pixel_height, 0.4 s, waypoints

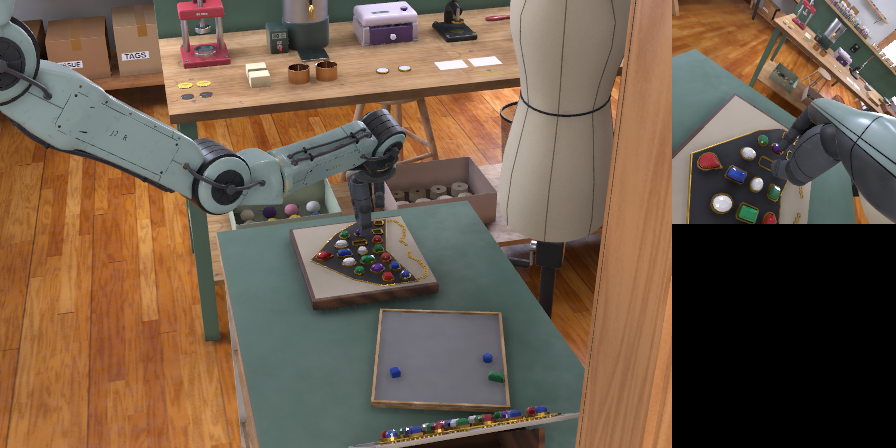R 26 933 1635, 2 100 -8, -13 8 99, 10, tips 19 35 149, 21 74 150, 8 53 90, -13 49 80. Camera 993, -1 49 87, 100 3 0

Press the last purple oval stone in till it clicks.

R361217077497504500505t500501500i498510502m500500500r500500500
